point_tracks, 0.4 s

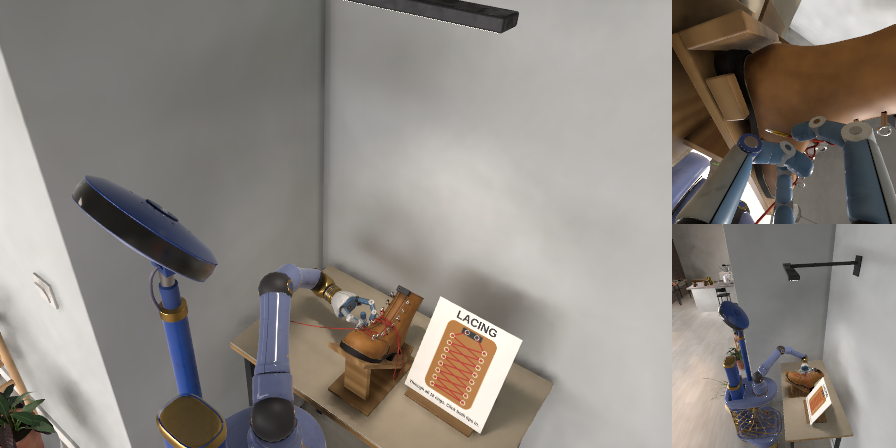R 104 313 1701, 69 51 -51, 11 -77 -63, 21, tips 0 21 108, 16 9 133, -15 9 132. Base. Camera 2174, 2 -82 -57
0: (341.6, 301.3, 1.762)
1: (367.6, 328.4, 1.714)
2: (369.6, 319.6, 1.688)
3: (0.000, 0.021, 0.108)
4: (0.016, 0.009, 0.133)
5: (-0.015, 0.009, 0.132)
base: (0.000, 0.000, 0.000)

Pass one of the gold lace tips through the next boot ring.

0: (345.3, 303.8, 1.756)
1: (371.4, 331.5, 1.709)
2: (373.7, 321.8, 1.681)
3: (0.000, 0.028, 0.098)
4: (0.016, 0.009, 0.132)
